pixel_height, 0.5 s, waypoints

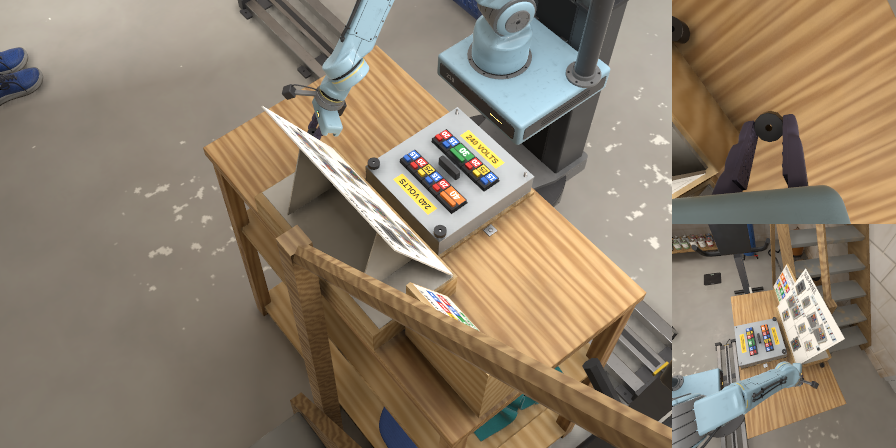R -150 1546 1257, -44 89 -11, -24 0 97, 27. Base. Camera 1613, -5 84 54, 100 6 0

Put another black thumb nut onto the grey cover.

R395132114501469497474 B500500500
